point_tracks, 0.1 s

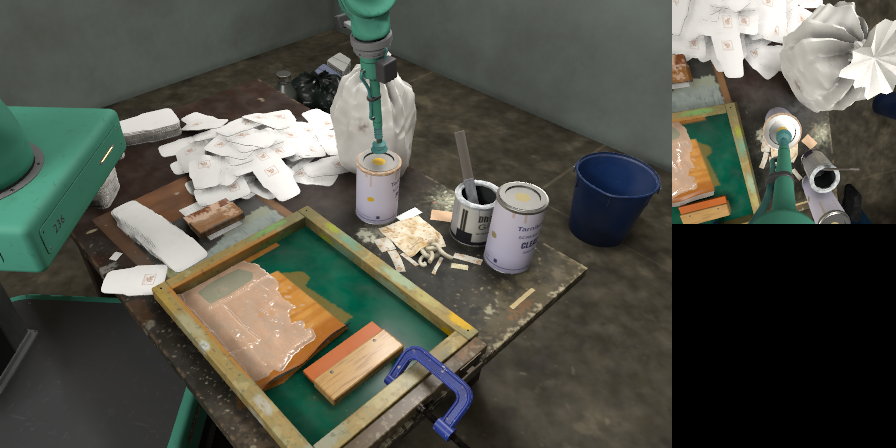R 84 -145 1091, 11 72 68, 75 -51 42, 40. Camera 742, -1 -77 -64
0: (374.5, 93.8, 1.009)
1: (367.3, 155.4, 1.078)
2: (389.6, 141.2, 1.103)

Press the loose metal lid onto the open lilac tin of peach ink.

0: (364.3, 79.7, 0.980)
1: (364.2, 142.4, 1.055)
2: (386.6, 125.2, 1.076)
